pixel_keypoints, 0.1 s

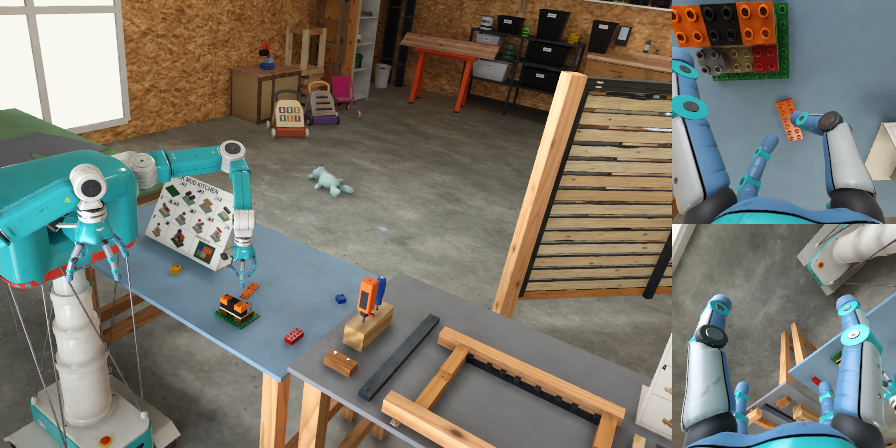R -568 97 1243, -10 89 45, 57 -32 76, 126, tips 0 -73 123, 72 0 123, 0 72 123, -72 0 123. L -331 176 1832, -11 89 44, -98 -2 -18, 23, tips 0 18 123, 96 0 108, 0 -18 123, -96 0 108. Base. Camera 1129, 10 -89 -45

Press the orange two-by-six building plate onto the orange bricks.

R258493500235577500290542500 L410525509401567510416570507i500500500m500500500r500500500 B500500500
